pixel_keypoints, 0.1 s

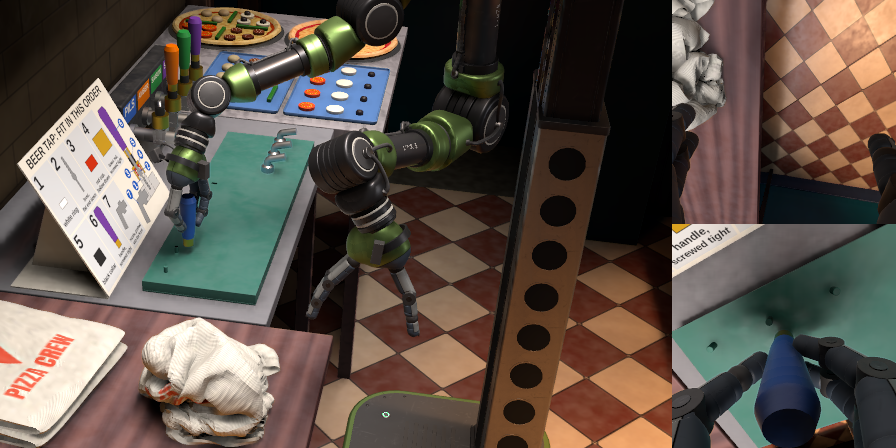R -278 -6 1843, -6 86 50, 46 -42 78, 17, tips 0 -18 145, 12 15 147, -12 16 146. L 40 135 1436, -18 92 35, 98 20 -4, 126, tips 0 75 145, 12 -74 147, -12 -74 147. Base. Camera 994, 6 -87 -50

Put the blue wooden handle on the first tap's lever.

R348367504345456507351449501t500511496i500490497m500491497 L542524500575651500478621500 B500500500
